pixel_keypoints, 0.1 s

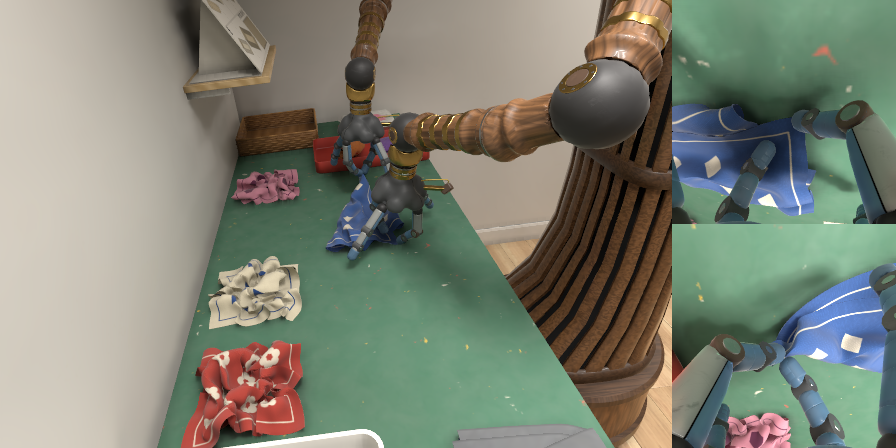R 74 -154 1318, 4 85 52, -72 39 -58, 0, tips 0 -12 175, 116 0 177, 0 7 173, -116 0 177. L 143 23 1119, -3 76 64, 69 49 -54, 33, tips 0 25 177, 146 0 157, 0 -27 179, -146 0 158. Base. Camera 644, -10 -84 -52

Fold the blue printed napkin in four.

R524363499t500512491i500500500m500484489r500500500 L557455509566523497547508506t500511505i500500500m500500500r499500499 B500500500
